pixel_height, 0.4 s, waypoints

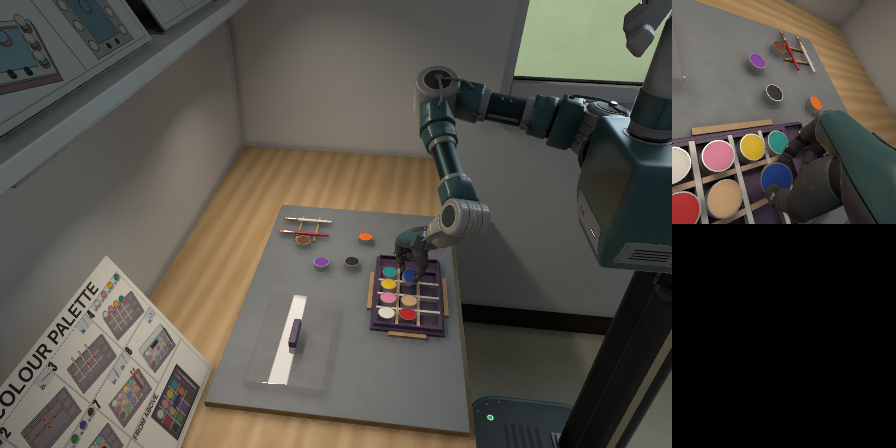R 169 723 852, 0 100 0, -61 0 79, 13, tips 15 27 124, 15 65 125, 7 45 63, -10 42 56, -22 42 51. Base. Camera 798, 1 57 82, 100 -1 0

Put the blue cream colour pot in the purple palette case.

R410271070485500498487t501516496i502487496m500500500r500501500l500500500 B500500500
